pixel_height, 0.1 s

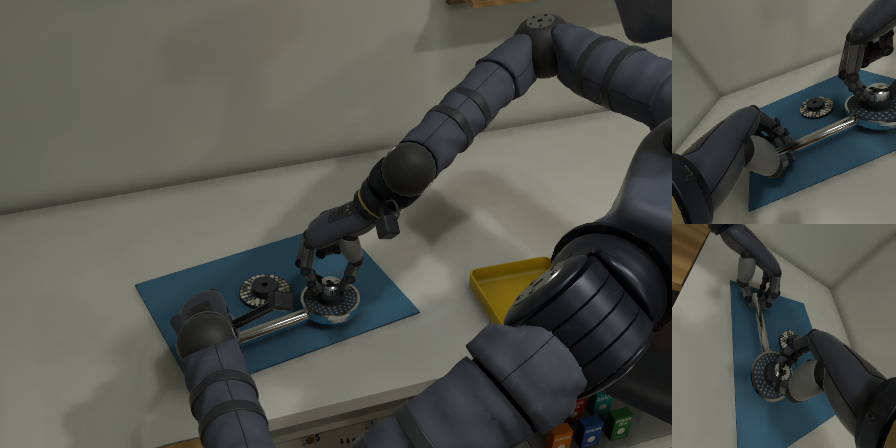R -4 866 1053, 1 100 -1, -99 1 13, 21, tips 14 29 124, 23 65 125, 5 65 125, -11 43 56, -22 42 51. L -146 900 972, 19 91 38, 45 26 -85, 12, tips 16 -32 124, 22 -58 125, 5 -60 124, -12 -59 121, -28 -56 109. Base. Camera 926, 0 58 81, 100 0 0

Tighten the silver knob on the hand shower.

R328281061501555500485t504519494i499491497m500492497r500500500l500500500 L229338024500500500488t503472488i499512496m500511495r500506498l500500500 B500500500
